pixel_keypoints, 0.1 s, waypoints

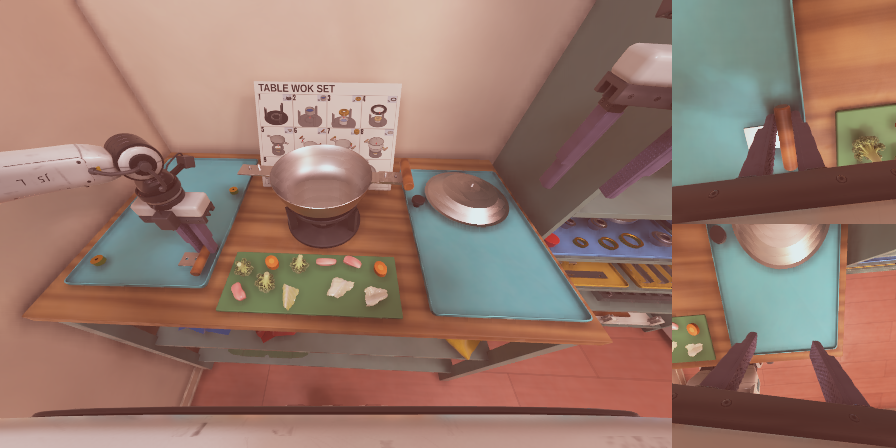R 380 -64 348, 0 64 77, 96 21 -17, 74. L -326 57 562, 0 64 77, 100 2 -2, 21. Base. Head 0 50. Camera 494, 0 -64 -77

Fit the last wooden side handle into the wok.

R830314500708430499777444501 L340475468370526474363526473 B500500500 E502499
